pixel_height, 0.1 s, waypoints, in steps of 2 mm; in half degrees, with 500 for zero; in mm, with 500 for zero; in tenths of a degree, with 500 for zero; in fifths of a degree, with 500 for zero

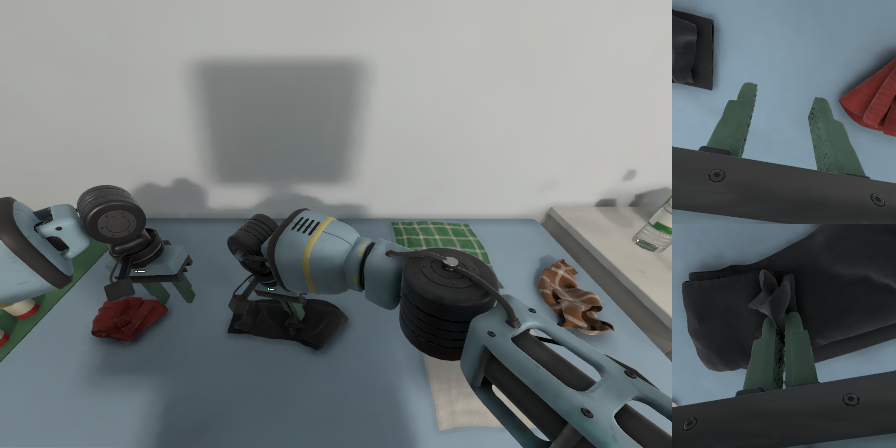R -86 505 300, 26 96 -10, -89 28 36, 4. L -320 437 296, 5 100 0, -100 5 0, 42. Base. Head 0 40. Camera 1337, 0 64 77, 100 0 0

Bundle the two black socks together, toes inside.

R296312416500500500510 L175295450 B500500500 E497500
